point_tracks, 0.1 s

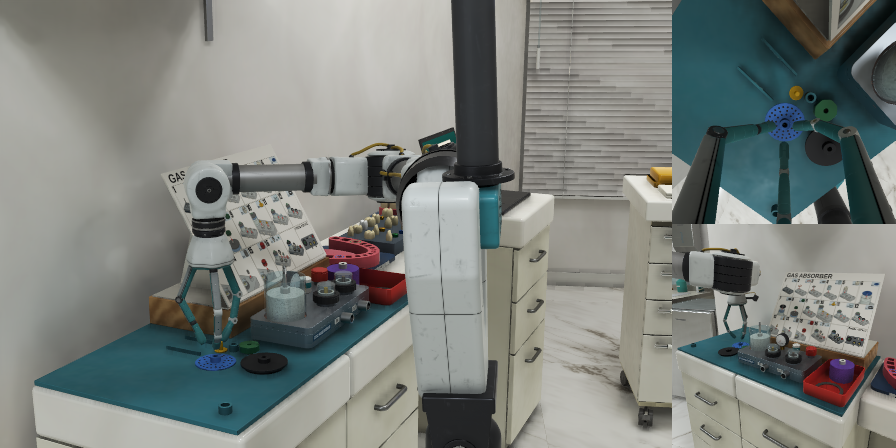R -227 215 1658, 1 97 24, 98 5 -22, 30, tips 0 -21 200, 19 11 199, -18 11 200. Base. Camera 665, -1 -97 -24
0: (210.2, 276.6, 1.630)
1: (200.3, 337.1, 1.664)
2: (225.7, 339.1, 1.653)
3: (0.000, -0.021, 0.200)
4: (0.019, 0.011, 0.199)
5: (-0.018, 0.011, 0.200)
base: (0.000, 0.000, 0.000)

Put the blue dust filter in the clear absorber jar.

0: (210.7, 281.3, 1.633)
1: (200.7, 341.6, 1.667)
2: (226.1, 343.6, 1.656)
5: (-0.018, 0.011, 0.199)
